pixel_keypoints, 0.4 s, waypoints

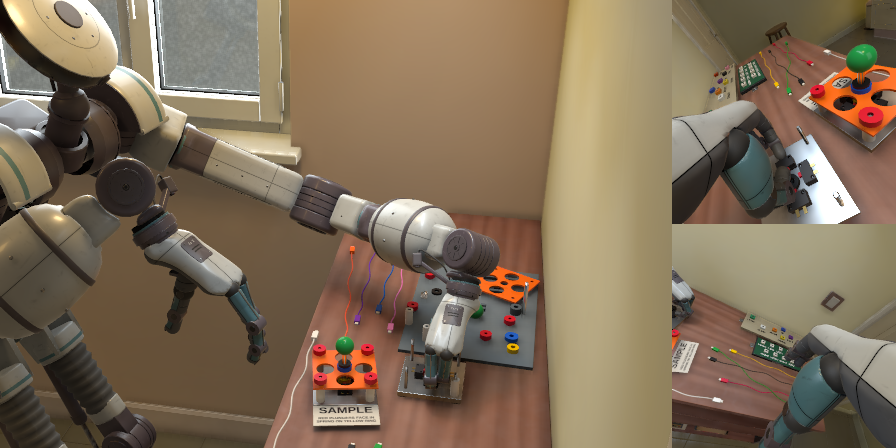R -177 161 1322, -1 89 45, 92 19 -35, 119, tips 21 -14 152, 30 130 154, 6 130 155. L 186 296 1716, -10 87 49, 22 -46 86, 5, tips 23 -38 133, 27 -73 136, 9 -56 78. Base. Camera 1059, 1 -89 -45

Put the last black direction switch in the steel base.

R374556500 L606655500597723501595738499t500502500i500498500m500500500 B500500500
